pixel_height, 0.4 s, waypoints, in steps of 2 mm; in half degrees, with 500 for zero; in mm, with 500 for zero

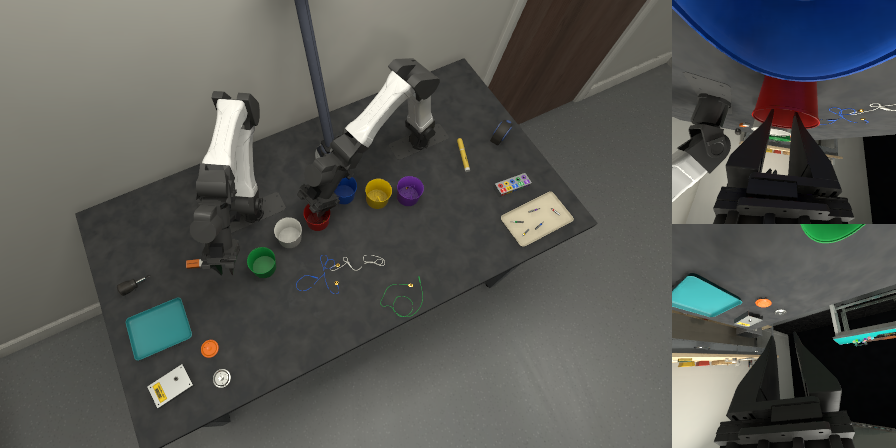R -283 1068 346, -1 73 -68, 100 5 5, 25. L -59 1174 565, -46 80 -38, 65 1 -76, 26. Camera 2033, 0 91 41, 100 0 0

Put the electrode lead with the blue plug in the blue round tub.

R226269482500500500501 L316209433500501500500
